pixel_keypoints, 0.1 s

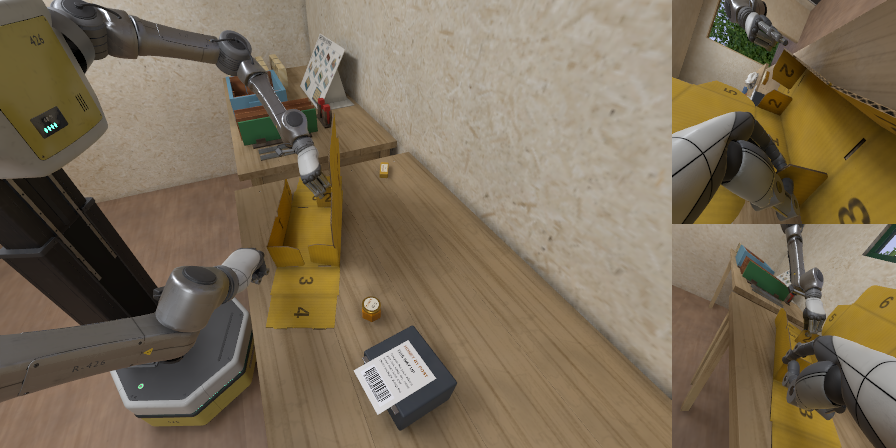R -184 132 689, 12 56 82, 23 -82 53, 0, tips 27 86 102, 31 119 131, 5 44 71, -11 40 63. L -34 -86 939, 53 70 48, -1 -56 83, 0, tips 17 -36 121, 21 -51 120, 7 -49 68, -11 -46 60. Base. Camera 614, -6 -74 -67

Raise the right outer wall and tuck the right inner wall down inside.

R396578425416620436420607437t500500500i500499500m500500499r500501500 L467414507488458506488463506t503475489i504517488m500500500r500501500 B500500500
